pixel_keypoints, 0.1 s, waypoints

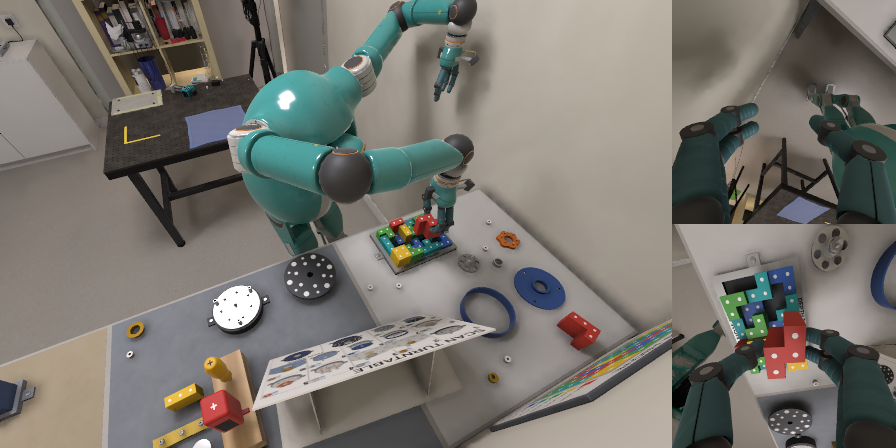R 270 -10 845, 2 65 76, 27 73 -63, 38, tips 0 -28 145, 12 28 146, -12 28 146. L 362 -451 1029, 2 64 76, -59 62 -51, 56, tips 0 37 146, 12 -36 146, -12 -36 147. Base. Camera 787, -2 -64 -76

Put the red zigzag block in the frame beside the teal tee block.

R609442519595481511604497523t500513496i500489497m500489497 L614247500600311498610295503t500500500i500499500m500500500 B500500500
